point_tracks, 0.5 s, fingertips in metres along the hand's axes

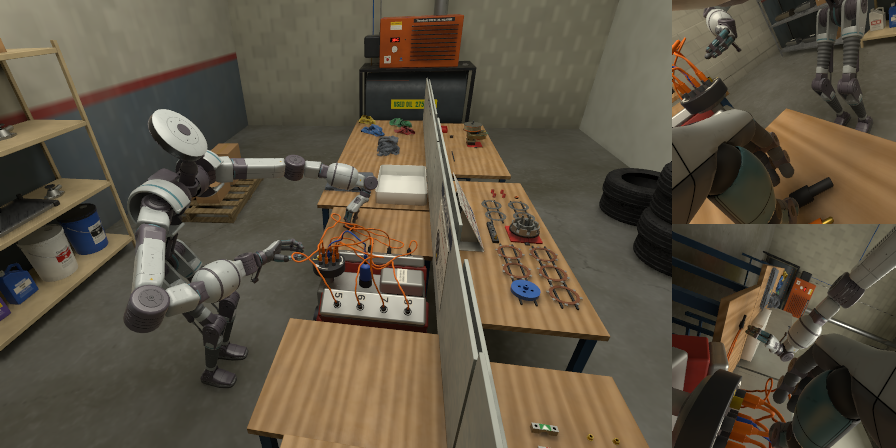R -166 129 1630, 99 8 12, -5 -63 77, 22, tips 21 37 153, 33 80 154, 9 79 154. L 94 -12 2113, -7 84 54, 61 -39 69, 25, tips 22 -37 152, 33 -82 154, 9 -82 153. Base. Camera 1148, -4 -85 -52
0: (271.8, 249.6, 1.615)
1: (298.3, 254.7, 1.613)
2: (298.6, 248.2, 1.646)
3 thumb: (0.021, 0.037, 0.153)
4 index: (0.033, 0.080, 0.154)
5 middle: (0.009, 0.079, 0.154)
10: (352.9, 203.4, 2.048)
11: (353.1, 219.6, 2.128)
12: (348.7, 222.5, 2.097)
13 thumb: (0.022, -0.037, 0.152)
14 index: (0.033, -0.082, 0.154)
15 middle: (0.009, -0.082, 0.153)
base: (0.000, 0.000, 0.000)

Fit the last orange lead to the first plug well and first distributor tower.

0: (271.8, 249.6, 1.615)
1: (298.3, 254.6, 1.613)
2: (298.6, 248.2, 1.646)
4 index: (0.033, 0.079, 0.154)
5 middle: (0.009, 0.080, 0.154)
10: (352.3, 208.7, 2.065)
11: (353.0, 224.4, 2.147)
12: (348.1, 227.7, 2.113)
13 thumb: (0.021, -0.034, 0.153)
14 index: (0.034, -0.083, 0.154)
15 middle: (0.009, -0.083, 0.154)
